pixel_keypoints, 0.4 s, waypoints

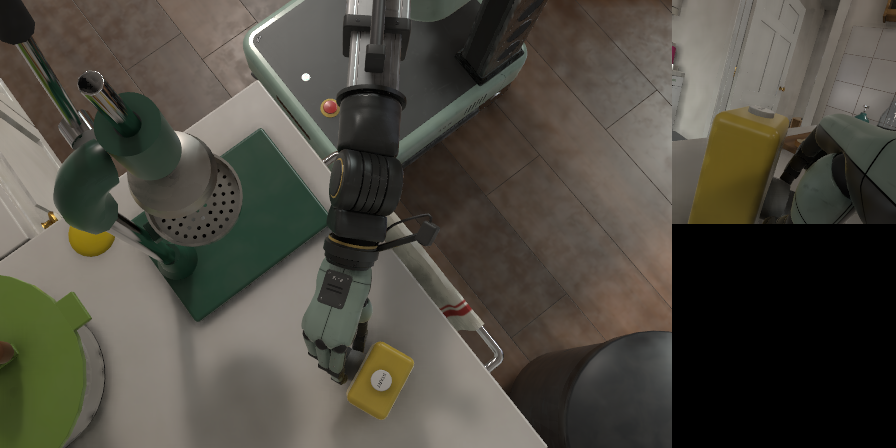R 16 173 869, 10 71 70, -46 65 -60, 18, tips 15 23 124, 16 68 125, 7 44 71, -10 40 63. Camera 1835, -1 -20 -98

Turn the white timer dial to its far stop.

R467704472516695486507718514t501514497i501488497m500500495r500501495
